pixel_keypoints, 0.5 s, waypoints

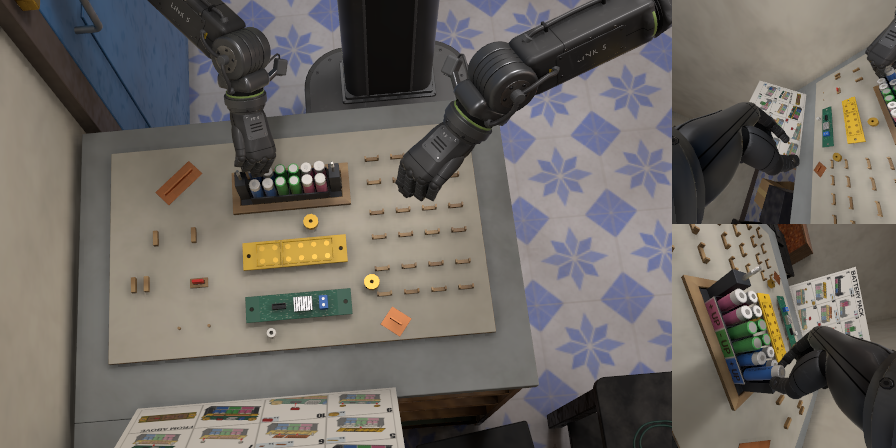R -138 -95 1374, -29 48 83, 46 83 -33, 6, tips 12 26 104, 13 51 105, 6 37 53, -9 36 47, -18 35 42. L 113 -54 1156, -5 50 86, 80 -50 33, 11, tips 12 -23 105, 13 -56 106, 5 -37 62, -8 -34 55, -18 -33 50. Base. Camera 1364, -6 -32 -95

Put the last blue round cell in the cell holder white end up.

R434356509414410508420424510t500510497i502491498m500500500r500499500l500500500 L592364500589432501570451499t500500500i500500500m500500500r500500500l500500500 B500500500
